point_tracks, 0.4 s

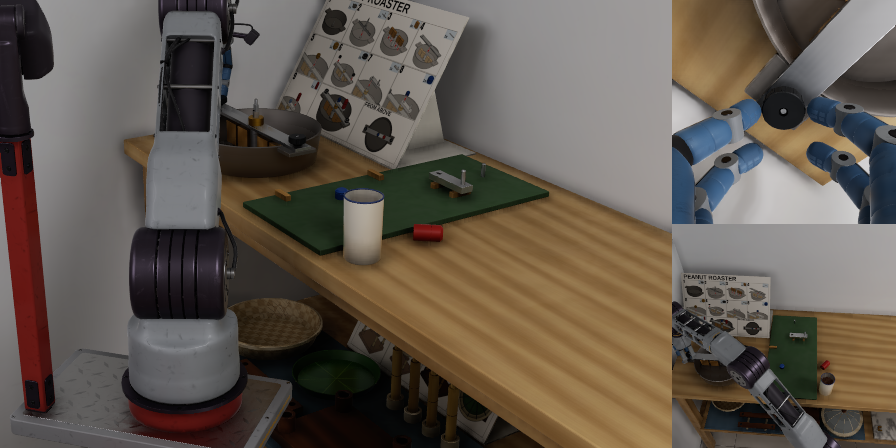R -242 -251 2070, -8 91 41, -20 39 -90, 32, tips 18 -23 146, 18 24 146, -18 25 146, -18 -24 146. Camera 656, 2 -92 -38
0: (211.3, 31.4, 2.020)
1: (213.1, 88.8, 2.093)
2: (204.9, 96.4, 2.046)
3: (0.018, -0.023, 0.146)
4: (0.018, 0.024, 0.146)
5: (-0.018, 0.025, 0.146)
6: (-0.018, -0.024, 0.146)

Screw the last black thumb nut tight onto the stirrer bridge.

0: (212.5, 31.5, 2.024)
1: (220.8, 89.5, 2.094)
2: (202.3, 94.6, 2.061)
3: (0.018, -0.021, 0.147)
4: (0.018, 0.024, 0.147)
5: (-0.018, 0.020, 0.146)
6: (-0.018, -0.018, 0.147)
